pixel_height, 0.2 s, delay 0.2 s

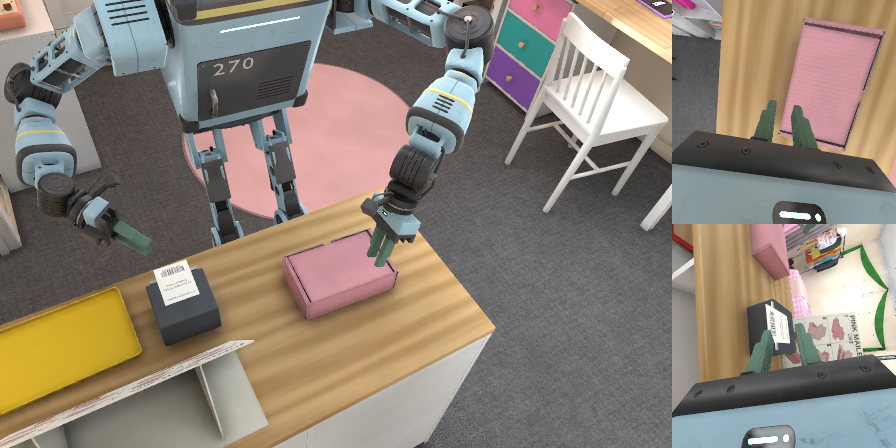R -333 915 686, 89 26 -38, 19 -96 -22, 32. L 148 891 665, -23 92 -32, -42 20 88, 22. Base. Camera 1034, 5 77 64, 100 -7 0

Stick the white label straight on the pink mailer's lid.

R157249095484551498500 L376255143 B500500500
